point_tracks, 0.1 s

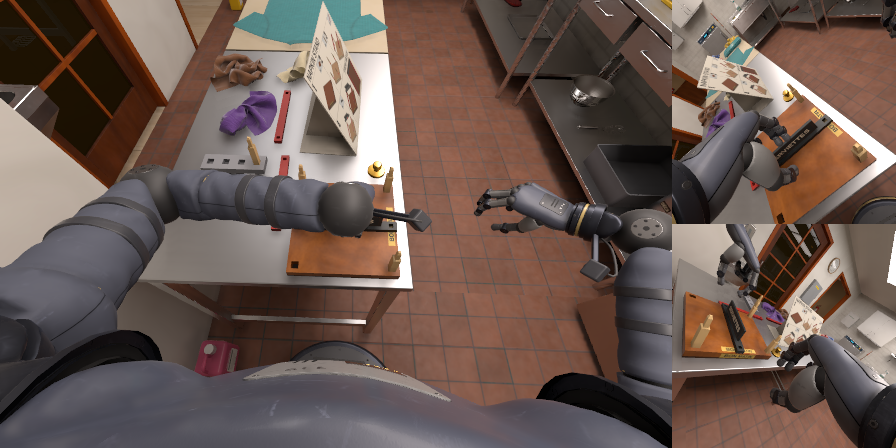R 331 -13 587, -31 21 93, -68 -74 -6, 34, tips 15 22 125, 24 71 126, 6 72 125, -10 40 66, -21 39 60. L 50 -5 575, 1 51 86, -20 84 -50, 39, tips 15 -20 124, 24 -73 125, 6 -74 125, -10 -41 66, -22 -40 59. Base. Head 5 60. Camera 675, 0 -50 -87
0: (545.9, 201.3, 0.476)
1: (496.7, 226.3, 0.589)
2: (480.6, 207.8, 0.586)
3: (0.015, 0.022, 0.125)
4: (0.024, 0.071, 0.126)
5: (0.006, 0.072, 0.125)
6: (-0.010, 0.040, 0.066)
7: (-0.021, 0.039, 0.060)
10: (363.1, 184.7, 0.472)
11: (356.6, 232.7, 0.561)
12: (360.9, 209.4, 0.590)
13: (0.015, -0.020, 0.124)
14: (0.024, -0.073, 0.125)
15: (0.006, -0.074, 0.125)
16: (-0.010, -0.041, 0.066)
17: (-0.022, -0.040, 0.059)
base: (0.000, 0.000, 0.000)
head: (0.087, 1.047)

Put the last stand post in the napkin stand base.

0: (546.1, 201.3, 0.476)
1: (496.9, 226.3, 0.589)
2: (480.7, 207.7, 0.585)
3: (0.015, 0.022, 0.124)
4: (0.024, 0.072, 0.125)
6: (-0.010, 0.040, 0.065)
10: (338.3, 174.5, 0.481)
11: (335.6, 223.0, 0.570)
12: (340.2, 200.3, 0.600)
head: (0.088, 1.047)
